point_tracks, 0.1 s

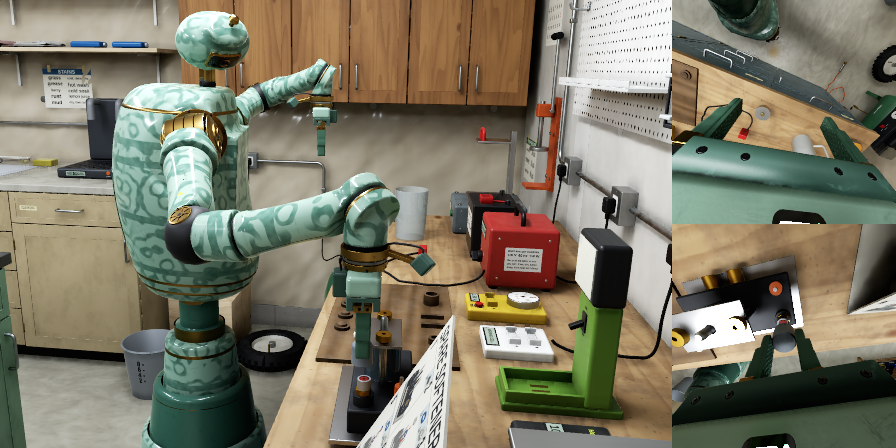R 40 177 925, -1 97 25, -7 25 -97, 31. L -44 -219 1831, -1 97 24, -4 -24 97, 110. Base. Camera 542, 1 -97 -24
0: (363.8, 265.4, 0.895)
1: (362.4, 335.8, 0.949)
2: (361.4, 350.7, 0.900)
10: (320.2, 106.2, 1.802)
11: (319.6, 145.2, 1.894)
12: (320.4, 150.9, 1.768)
base: (0.000, 0.000, 0.000)

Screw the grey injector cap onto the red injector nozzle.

0: (364.1, 269.6, 0.897)
1: (362.3, 341.0, 0.946)
2: (361.9, 353.2, 0.907)
10: (320.2, 106.3, 1.802)
11: (319.5, 145.3, 1.894)
12: (320.3, 151.0, 1.768)
